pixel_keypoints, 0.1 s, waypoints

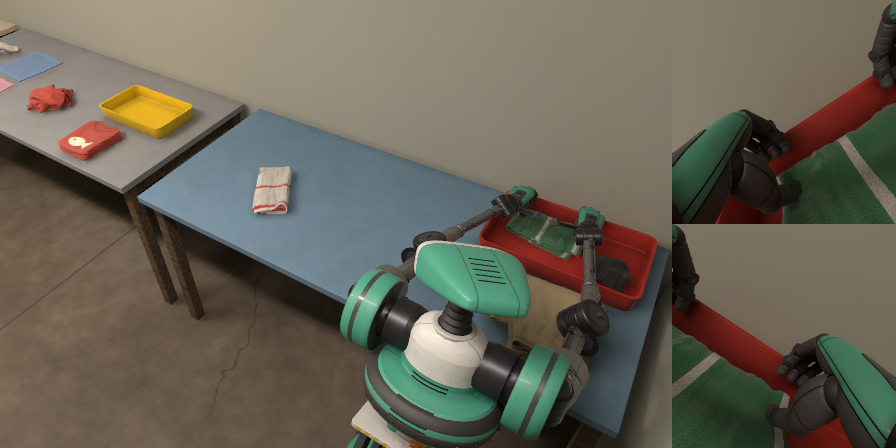R 804 6 1769, 18 33 93, 43 -87 23, 37, tips 15 21 124, 21 72 125, 4 73 125, -13 73 122, -28 75 109. L 663 -56 1840, 39 41 83, -51 84 -18, 36, tips 15 -21 124, 21 -72 126, 4 -72 125, -12 -73 122, -28 -75 109. Base. Camera 1296, -3 -73 -68

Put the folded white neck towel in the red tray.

R751475493739504494744486492t500501500i500500500m500500500r500500500l500500500 L688444493686481493696457494t500500501i500500500m500499500r500499500l500501500 B500501500
